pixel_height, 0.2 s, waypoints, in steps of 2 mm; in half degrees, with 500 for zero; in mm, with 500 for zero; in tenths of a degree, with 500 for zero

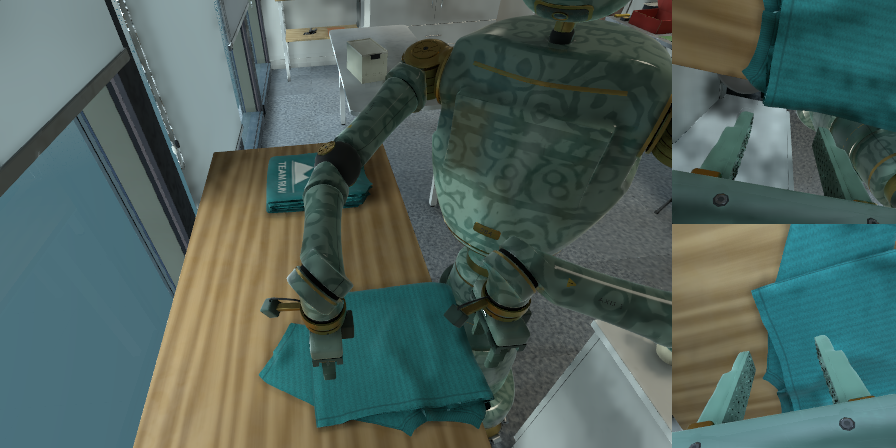R -40 623 334, 0 100 0, -8 0 100, 54. L 240 628 352, 1 100 0, -8 0 100, 54. Base. Camera 1617, -3 68 74, 100 4 0

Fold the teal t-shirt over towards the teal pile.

R328355497500500500500 L484344495500501500500 B514498512
